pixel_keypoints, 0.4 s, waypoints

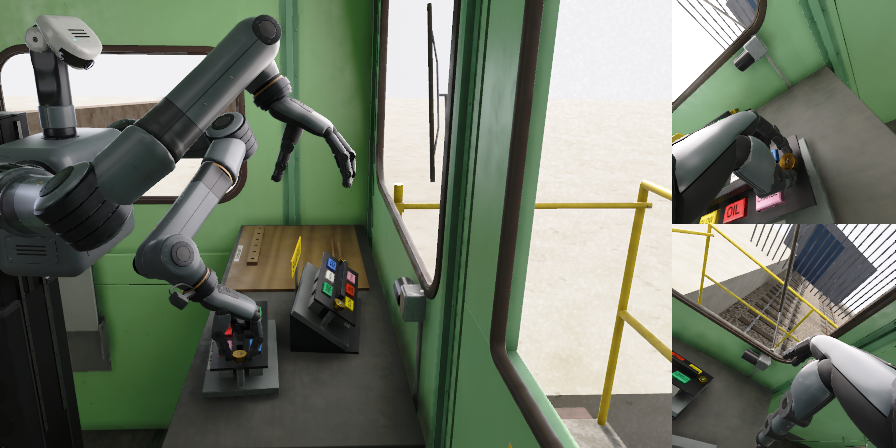R -40 -82 969, -1 95 31, 100 3 -5, 96, tips 17 -13 122, 29 106 123, 6 107 125, -18 107 121. L -176 235 1056, -1 95 32, -96 9 -28, 9, tips 16 -28 123, 25 -63 124, 6 -44 74, -13 -40 65. Base. Camera 639, 1 -95 -31

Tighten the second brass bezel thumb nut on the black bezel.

R475318502441424501510427501 L403601501401687508410691493t505475492i498525490m500500495r500500496 B500500500
